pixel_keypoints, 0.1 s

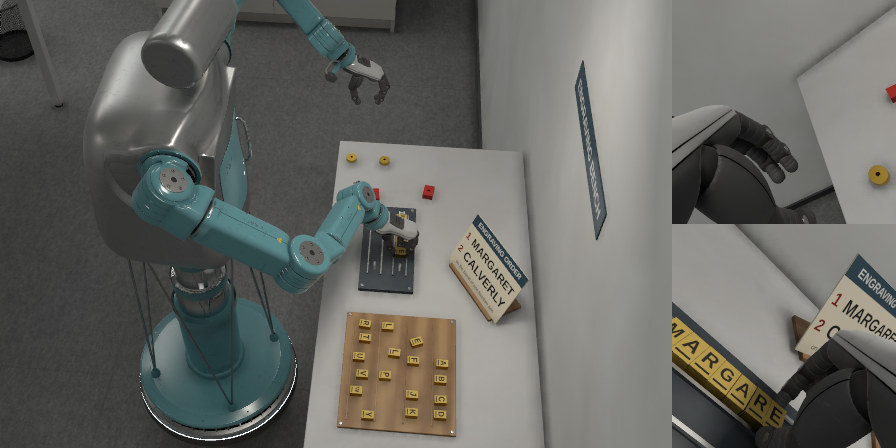R 158 63 2047, 4 64 77, 99 5 -9, 12, tips 15 27 124, 15 63 125, 6 45 62. L 81 -321 2172, 0 64 77, -99 13 -10, 35, tips 15 -22 124, 24 -72 125, 6 -72 125. Base. Camera 2446, 0 -64 -77

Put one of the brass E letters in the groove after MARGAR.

R565490500558537500568538500t500499500i500501500m500500500 L532258500519314500543311500t500500500i500500500m500500500 B500500500
